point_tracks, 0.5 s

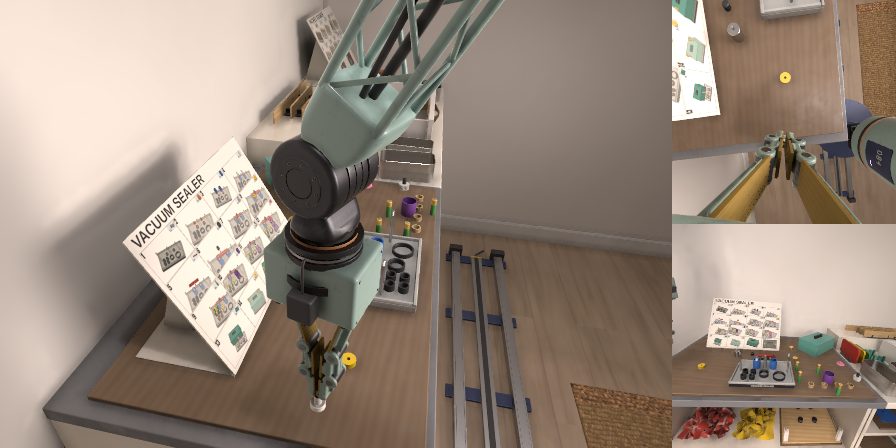R -21 224 651, -3 83 55, 89 27 -36, 4. Base. Camera 674, 2 -84 -55
0: (321.7, 318.8, 0.585)
1: (313.4, 375.3, 0.656)
2: (328.1, 381.8, 0.647)
base: (0.000, 0.000, 0.000)

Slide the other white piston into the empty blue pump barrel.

0: (344.1, 246.2, 0.663)
1: (336.0, 304.4, 0.732)
2: (347.2, 308.5, 0.725)
